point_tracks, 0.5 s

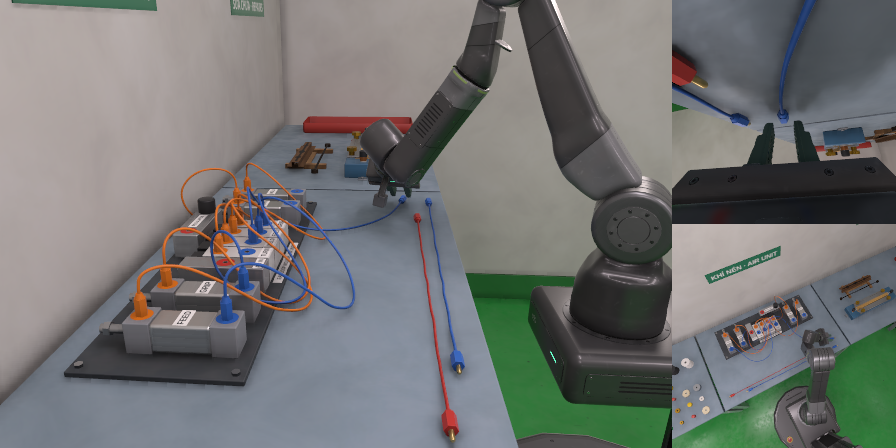R 149 -76 1252, 25 35 90, -95 -10 30, 24. Base. Camera 1194, -1 -94 -34
0: (391.8, 166.7, 1.144)
1: (409.5, 190.8, 1.246)
2: (390.5, 189.2, 1.259)
base: (0.000, 0.000, 0.000)

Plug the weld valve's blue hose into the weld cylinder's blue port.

0: (393.2, 172.8, 1.159)
1: (410.4, 196.2, 1.261)
2: (391.6, 194.5, 1.274)
